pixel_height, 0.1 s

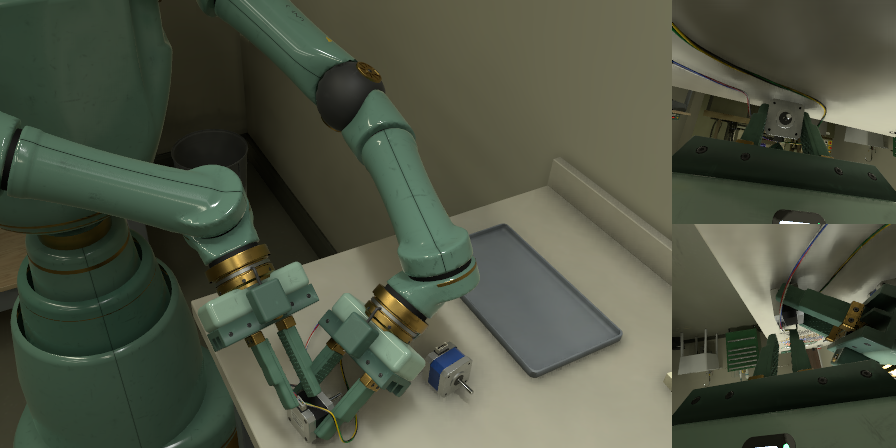R -32 593 456, 45 64 -62, 81 1 59, 17. L -18 641 466, -64 61 -47, 59 -1 -81, 42. Camera 661, 1 63 77, 100 -1 0

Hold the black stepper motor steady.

R299394061500500500500 L312414013501500499489
